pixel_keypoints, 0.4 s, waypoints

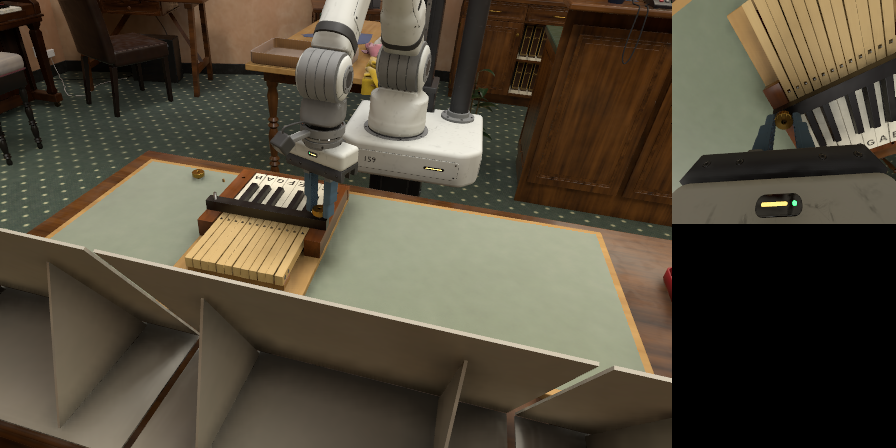R -27 -30 819, -5 83 55, -81 -36 47, 25. Base. Camera 529, 4 -83 -55

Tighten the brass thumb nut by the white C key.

R485376499486477503481469496
